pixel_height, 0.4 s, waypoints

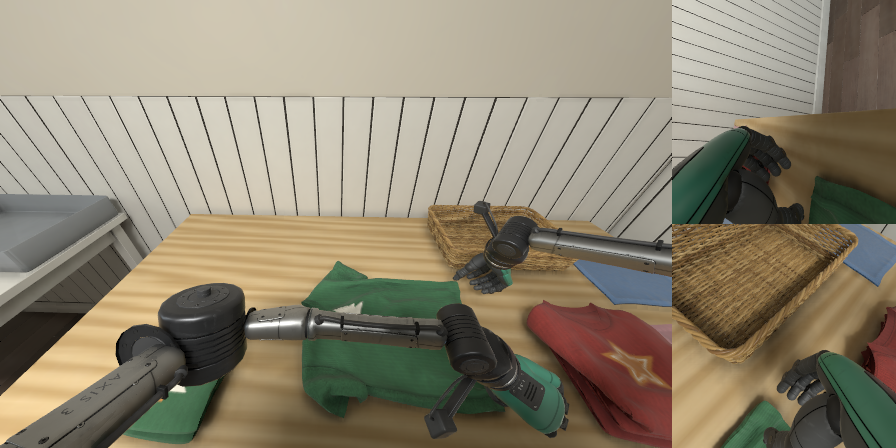R 349 463 412, -40 89 23, 91 35 23, 40, tips 15 19 125, 21 74 125, 4 75 125, -12 75 122, -28 77 109. L 294 458 143, 33 87 37, -74 0 67, 40, tips 15 -20 124, 21 -75 125, 4 -74 125, -13 -75 122, -27 -77 109. Base. Head 0 29. Camera 527, 0 57 82, 100 0 0

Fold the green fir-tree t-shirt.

R474263118501486480506t500497500i500503500m500503500r500503500l500503500 L503362126488484510506t501504500i500497500m500497500r500497500l500497500 B500500500
